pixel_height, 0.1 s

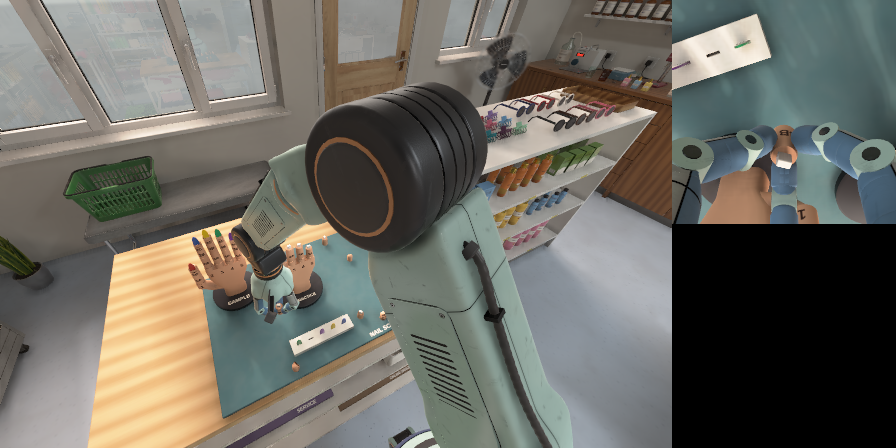R -140 599 344, 0 100 0, -93 0 36, 12, tips 0 -14 146, 12 7 147, -13 7 146. Base. Camera 712, 0 68 73, 100 0 0

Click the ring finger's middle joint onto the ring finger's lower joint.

R278288164499479500488t500515492i479487487m518489489
